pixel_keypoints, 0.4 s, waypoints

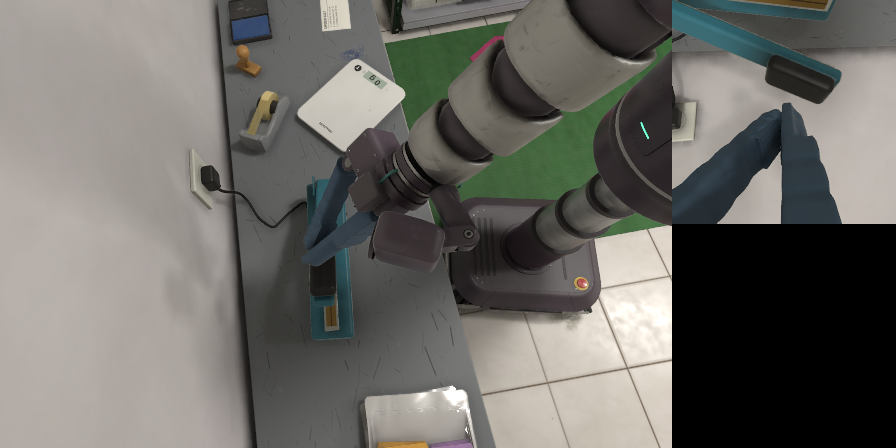R -30 40 536, -60 50 63, 37 87 -33, 0. Camera 775, -6 -33 -94

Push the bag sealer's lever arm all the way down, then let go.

R534521576479568564484587565
